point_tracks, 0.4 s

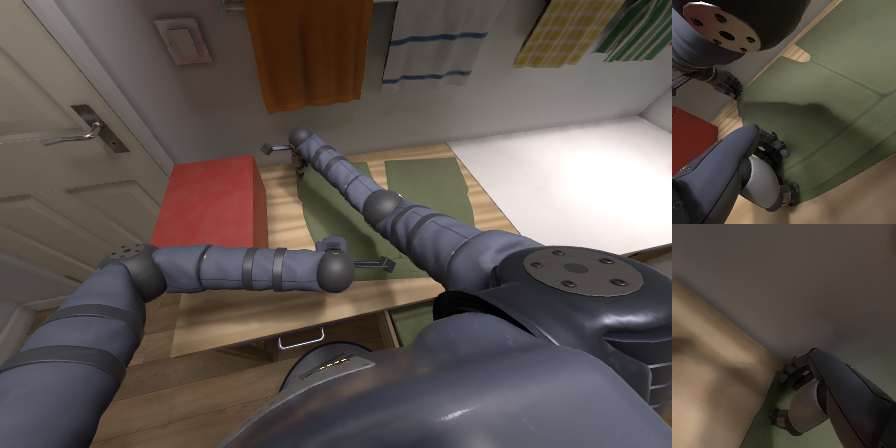R -132 -199 827, 0 57 82, -25 -79 56, 36, tips 15 20 124, 21 72 125, 4 72 125, -13 72 122, -27 74 109. L 6 108 611, 0 58 82, 6 82 -58, 37, tips 15 -21 124, 21 -73 125, 4 -72 125, -12 -72 122, -28 -74 109. Base. Head -25 55. Camera 724, 0 -57 -82
0: (294.3, 140.8, 0.729)
1: (300.4, 174.3, 0.812)
2: (298.0, 164.2, 0.843)
3: (0.015, 0.020, 0.124)
4: (0.021, 0.072, 0.125)
5: (0.004, 0.072, 0.125)
6: (-0.013, 0.072, 0.122)
7: (-0.027, 0.074, 0.109)
10: (337.7, 240.1, 0.513)
11: (338.0, 272.5, 0.595)
12: (336.7, 253.4, 0.627)
13: (0.015, -0.021, 0.124)
14: (0.021, -0.073, 0.125)
15: (0.004, -0.072, 0.125)
16: (-0.012, -0.072, 0.122)
17: (-0.028, -0.074, 0.109)
base: (0.000, 0.000, 0.000)
head: (-0.437, 0.960)

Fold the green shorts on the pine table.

0: (294.5, 141.4, 0.732)
1: (299.8, 171.4, 0.824)
2: (299.0, 167.9, 0.836)
3: (0.018, 0.051, 0.115)
4: (0.021, 0.056, 0.121)
5: (0.004, 0.063, 0.123)
6: (-0.013, 0.065, 0.122)
7: (-0.027, 0.068, 0.109)
10: (337.5, 240.9, 0.516)
11: (337.4, 266.8, 0.608)
12: (336.9, 260.1, 0.620)
13: (0.018, -0.052, 0.115)
14: (0.021, -0.057, 0.121)
15: (0.004, -0.064, 0.123)
16: (-0.012, -0.066, 0.122)
17: (-0.028, -0.068, 0.109)
